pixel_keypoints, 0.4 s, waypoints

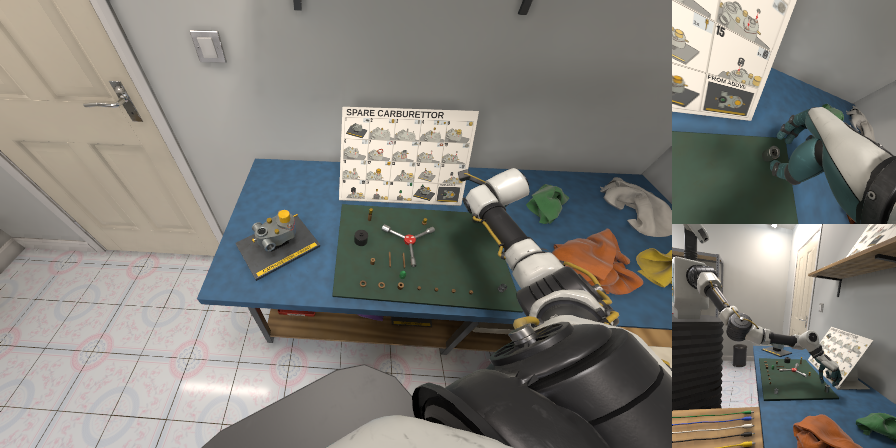R 454 -42 869, 2 61 79, 56 -66 50, 35, tips 15 22 125, 24 72 126, 6 72 125, -10 40 66, -21 40 59. Base. Head -26 49. Camera 694, 0 -65 -76

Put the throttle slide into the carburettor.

R658443519639491520644477514t500500500m500500500r500500500l500500500 B500500500 E501500
